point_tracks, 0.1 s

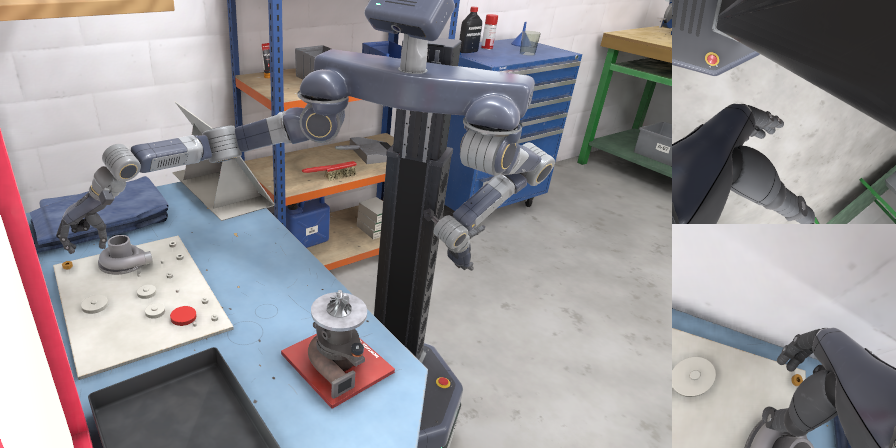R -614 52 1345, -3 86 51, -97 9 -21, 54, tips 15 12 124, 24 81 125, 7 81 125, -10 40 66, -21 40 59. L 408 59 1633, 73 -19 65, 30 -77 -56, 96, tips 15 12 123, 21 -106 124, 4 -106 125, -13 -107 122, -28 -104 102. Base. Camera 869, 3 -86 -50
0: (75.3, 201.3, 1.284)
1: (101.6, 242.8, 1.352)
2: (69.7, 245.8, 1.337)
3: (0.015, 0.012, 0.124)
4: (0.024, 0.081, 0.125)
5: (0.007, 0.081, 0.125)
6: (-0.010, 0.040, 0.066)
7: (-0.021, 0.040, 0.059)
10: (447.6, 251.9, 1.555)
11: (480.3, 227.9, 1.600)
12: (463.2, 257.0, 1.666)
13: (0.015, 0.012, 0.123)
14: (0.021, -0.106, 0.124)
15: (0.004, -0.106, 0.125)
16: (-0.013, -0.107, 0.122)
17: (-0.028, -0.104, 0.102)
base: (0.000, 0.000, 0.000)

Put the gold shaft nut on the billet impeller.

0: (66.6, 194.7, 1.317)
1: (92.4, 235.8, 1.385)
2: (61.1, 238.3, 1.370)
10: (447.6, 252.0, 1.555)
11: (480.4, 228.0, 1.600)
12: (463.2, 257.1, 1.666)
